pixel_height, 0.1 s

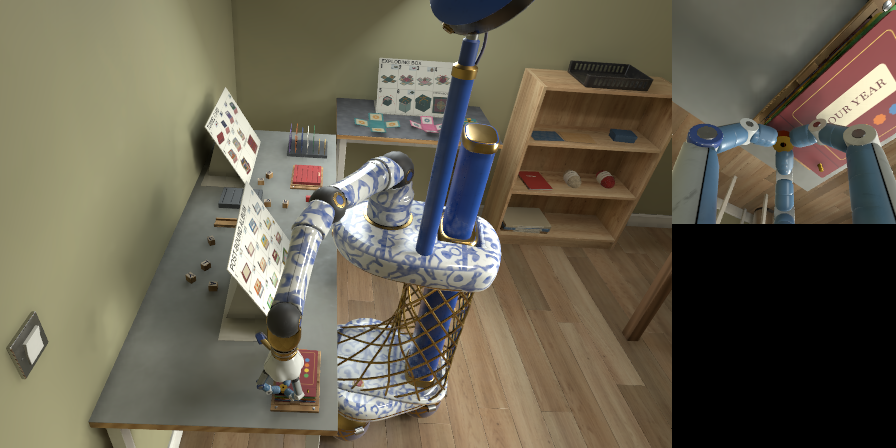R -58 1021 706, 0 100 1, 97 0 25, 13, tips 0 -16 132, 13 7 132, -11 7 132. Base. Camera 1060, 4 59 81, 100 -7 0

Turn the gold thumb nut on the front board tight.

R283389040500552501487t500507496i490495493m509494493
